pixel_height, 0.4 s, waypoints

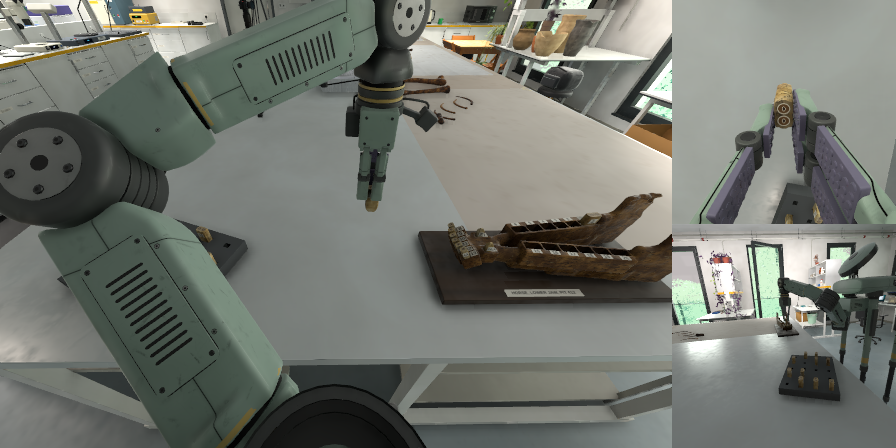R 62 261 378, 0 100 0, -10 0 -99, 14. Base. Head -1 43. Camera 452, 0 68 73, 100 0 0

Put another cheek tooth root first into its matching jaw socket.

R452183196501490499495
